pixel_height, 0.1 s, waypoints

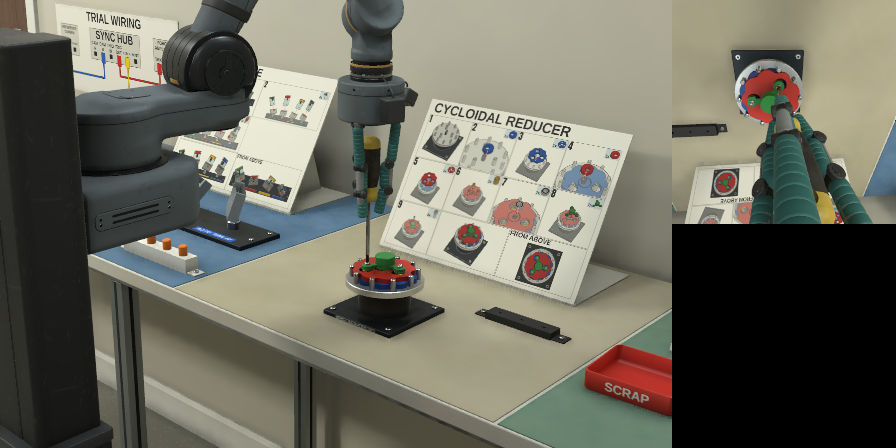R 54 472 1488, 0 100 0, -100 0 0, 26. Base. Camera 655, 0 32 95, 100 -1 0

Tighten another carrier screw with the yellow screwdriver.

R370202188500531499474 B500500500
